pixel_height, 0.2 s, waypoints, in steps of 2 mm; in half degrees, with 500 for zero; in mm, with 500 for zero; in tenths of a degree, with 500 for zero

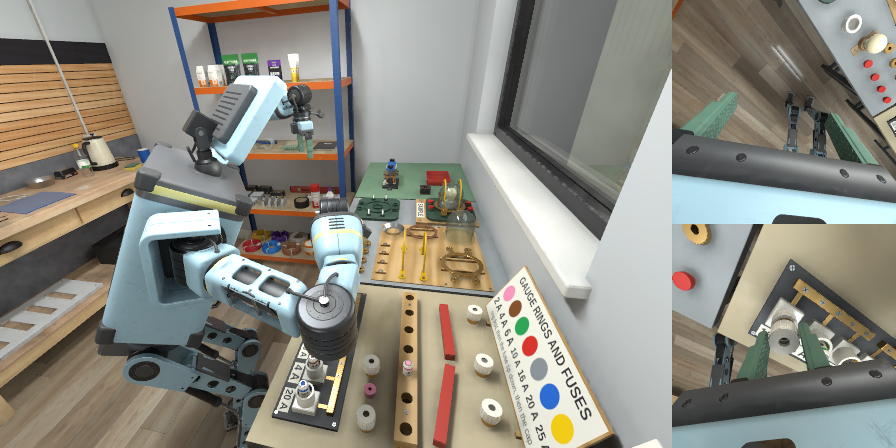R -22 532 672, 0 100 1, 54 0 -84, 37. L -137 304 1190, 0 100 0, 37 0 -93, 110. Base. Camera 1461, -3 47 88, 100 6 0

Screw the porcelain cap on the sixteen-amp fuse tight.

R338278465500531500463 L305151578 B500500500
